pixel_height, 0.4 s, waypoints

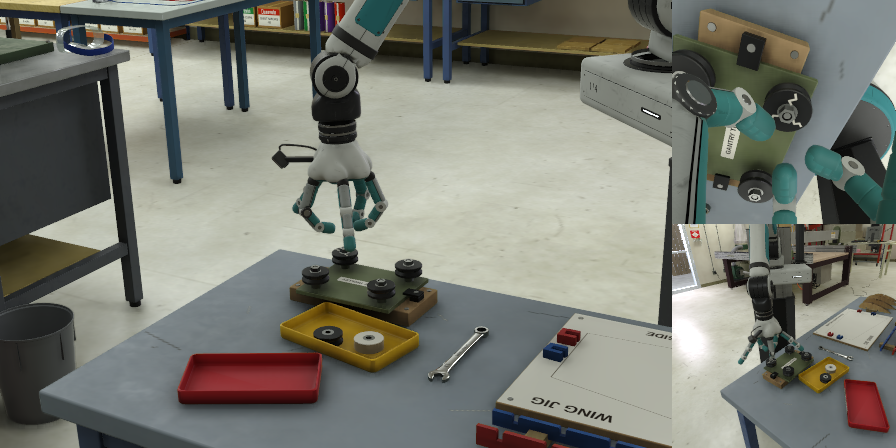R -9 594 1566, 3 100 -4, 93 -1 38, 30, tips 0 -23 132, 113 -37 129, 13 19 133, -13 19 133, -112 -37 130. Base. Camera 690, -1 35 94, 100 4 0

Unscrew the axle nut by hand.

R344237083500508500495t500503498i499500501m498497498r502497498l501500502 B499500500
